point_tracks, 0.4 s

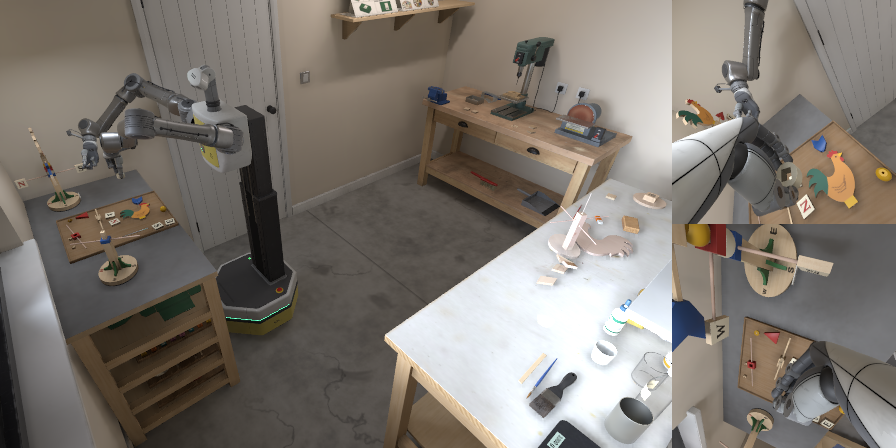R -1275 -297 2025, 29 64 -71, -8 75 65, 0, tips 18 45 133, 26 56 135, 7 53 135, -11 45 65. L -1040 -242 1917, -4 84 55, 61 45 -65, 29, tips 15 -27 134, 26 -72 135, 6 -72 135, -11 -47 60. Base. Camera 2081, 0 -81 -59
0: (88.3, 152.5, 2.110)
1: (84.0, 163.0, 2.018)
2: (85.3, 166.3, 2.031)
3: (0.018, 0.045, 0.133)
4: (0.026, 0.056, 0.135)
5: (0.007, 0.053, 0.135)
6: (-0.011, 0.045, 0.065)
10: (112.4, 149.4, 1.851)
11: (120.5, 174.6, 1.901)
12: (117.9, 170.9, 1.932)
13: (0.015, -0.027, 0.134)
14: (0.026, -0.072, 0.135)
15: (0.006, -0.072, 0.135)
16: (-0.011, -0.047, 0.060)
base: (0.000, 0.000, 0.000)

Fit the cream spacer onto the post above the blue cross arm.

0: (88.2, 152.6, 2.109)
1: (83.9, 163.2, 2.017)
2: (85.2, 166.5, 2.030)
3: (0.018, 0.047, 0.133)
4: (0.025, 0.054, 0.135)
10: (98.0, 150.9, 1.751)
11: (105.7, 177.2, 1.801)
12: (104.4, 174.5, 1.824)
13: (0.015, -0.043, 0.130)
14: (0.025, -0.064, 0.133)
15: (0.007, -0.065, 0.132)
16: (-0.012, -0.047, 0.060)
